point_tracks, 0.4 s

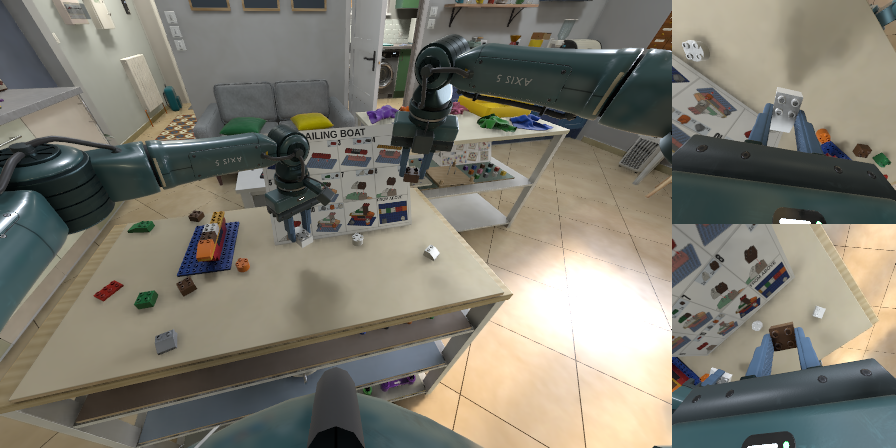R 167 -115 530, 4 61 79, 97 17 -17, 30. L -86 19 568, 0 77 64, -75 42 -51, 30. Base. Head 0 40. Camera 504, 0 -76 -64
0: (425.4, 118.1, 0.435)
1: (399.6, 168.8, 0.534)
2: (423.1, 171.8, 0.526)
10: (292.5, 187.2, 0.491)
11: (289.2, 236.1, 0.555)
12: (306.9, 226.7, 0.581)
base: (0.000, 0.000, 0.000)
head: (0.000, 0.701)

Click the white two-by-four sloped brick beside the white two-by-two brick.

0: (425.1, 117.9, 0.435)
1: (406.4, 169.6, 0.531)
2: (415.7, 170.8, 0.528)
10: (292.3, 187.3, 0.491)
11: (294.6, 233.2, 0.563)
12: (301.6, 229.5, 0.573)
base: (-0.022, 0.069, -0.105)
head: (-0.001, 0.702)
